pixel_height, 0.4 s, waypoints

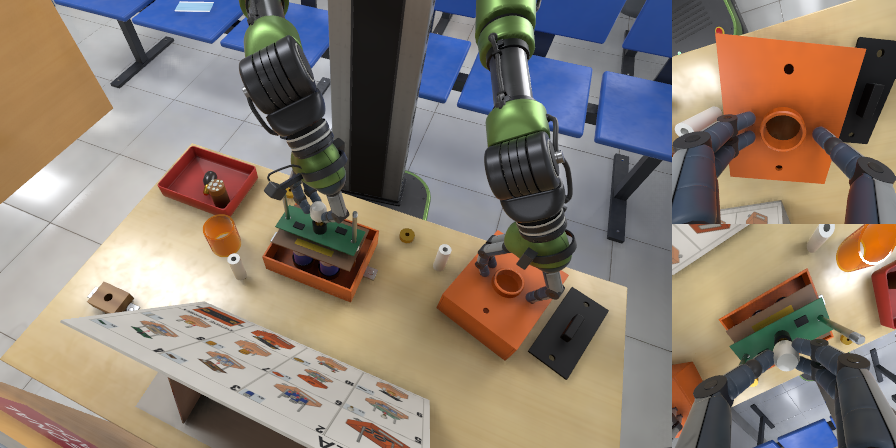R -38 543 404, -4 100 6, -69 -7 72, 17, tips 0 -17 143, 12 17 146, -12 17 146. L 278 618 311, -1 100 1, 73 1 -69, 63, tips 0 41 146, 12 -39 147, -12 -39 147. Base. Camera 693, -1 82 57, 100 2 0

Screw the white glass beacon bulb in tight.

R318209151498542500485t500526487i500479491m500478490 L509279075500500500499t500500500i500500500m500500500 B500500500
